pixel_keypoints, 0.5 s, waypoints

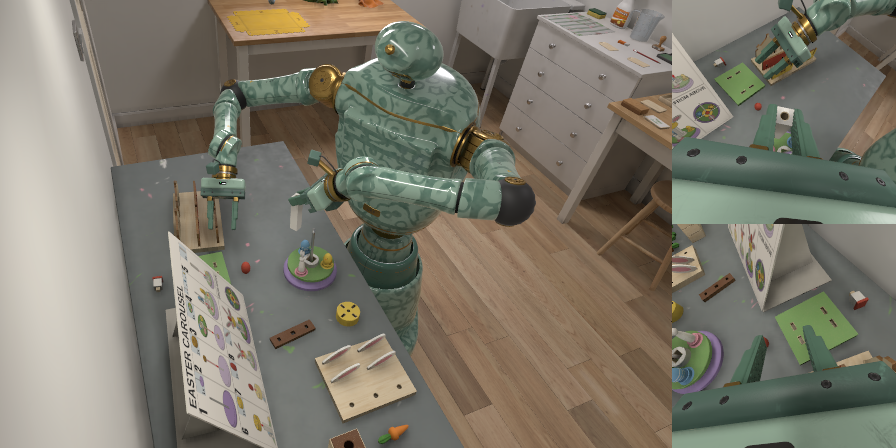R -298 3 1279, -1 99 -12, -99 -2 -11, 48. L -89 -61 1146, -70 15 70, 54 -54 65, 19. Base. Camera 1023, 10 -73 -68

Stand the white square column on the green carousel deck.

R388433500399501500373500500 L502441507470451505463460510 B500500500
